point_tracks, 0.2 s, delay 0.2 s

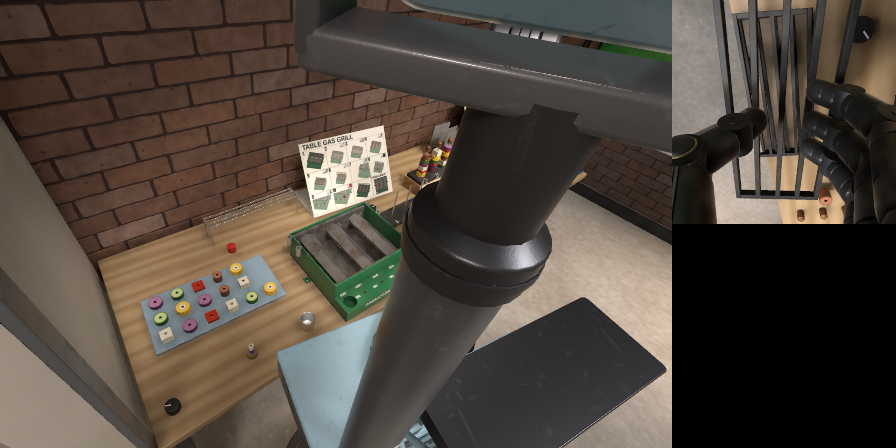R 409 -2 1217, -9 72 69, -43 -65 62, 32, tips 0 -28 175, 30 28 178, 0 28 178, -30 28 178. Base. Camera 947, 9 -73 -68
0: (460.8, 196.5, 1.135)
1: (453.9, 227.2, 1.201)
2: (444.6, 217.8, 1.233)
3: (0.000, -0.028, 0.175)
4: (0.030, 0.028, 0.178)
5: (0.000, 0.028, 0.178)
6: (-0.030, 0.028, 0.178)
base: (0.000, 0.000, 0.000)

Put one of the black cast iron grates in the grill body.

0: (440.6, 195.9, 1.106)
1: (432.3, 226.3, 1.175)
2: (428.0, 219.0, 1.201)
3: (0.000, -0.007, 0.167)
4: (0.030, 0.016, 0.175)
5: (0.000, 0.016, 0.174)
6: (-0.030, 0.017, 0.175)
